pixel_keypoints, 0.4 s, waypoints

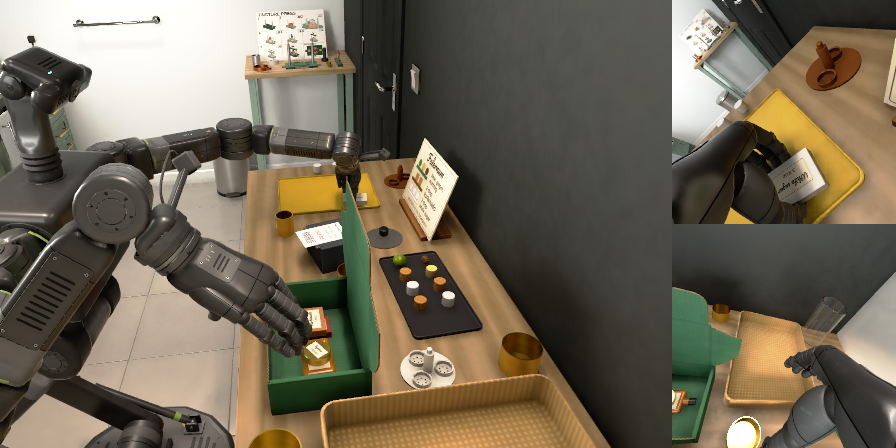R -96 119 618, 9 71 69, 96 12 -25, 96, tips 15 -12 123, 21 106 124, 4 106 125, -13 107 122, -28 104 102. L 53 -86 1522, 3 86 51, -5 51 -86, 48, tips 15 -9 125, 21 -72 126, 4 -73 125, -13 -71 122, -28 -90 109. Base. Camera 731, -3 -86 -51

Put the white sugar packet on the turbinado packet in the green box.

R399545500 L516400499516461504517449494t501485499i500506499m500505499r500501499l500500500 B500500500
